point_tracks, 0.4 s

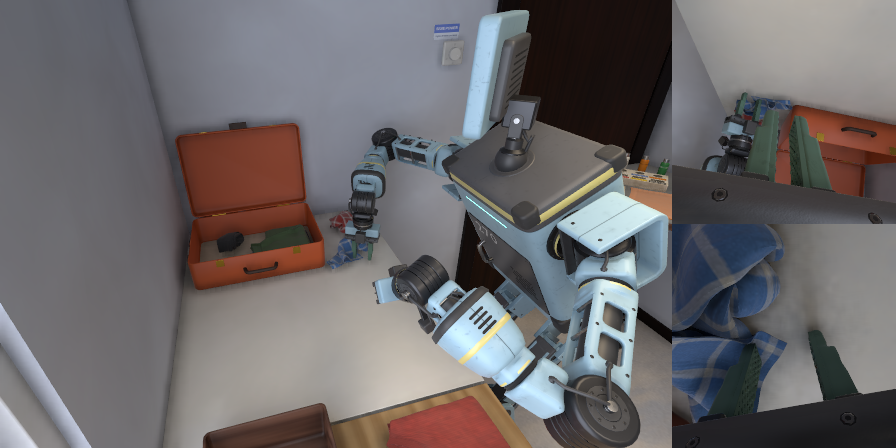R 92 108 1320, 2 86 51, 96 12 -24, 42. L 123 158 879, -16 27 95, -97 15 -20, 12. Base. Camera 773, -3 -86 -50
0: (361.9, 224.5, 1.259)
1: (352.7, 252.9, 1.328)
2: (370.1, 255.4, 1.313)
10: (405.3, 285.0, 0.765)
11: (381.6, 292.3, 0.876)
12: (394.4, 289.7, 0.882)
base: (0.000, 0.000, 0.000)

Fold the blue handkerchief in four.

0: (357.1, 224.5, 1.264)
1: (354.3, 253.6, 1.328)
2: (359.9, 254.4, 1.323)
10: (405.0, 285.0, 0.765)
11: (381.3, 292.3, 0.876)
12: (394.2, 289.7, 0.882)
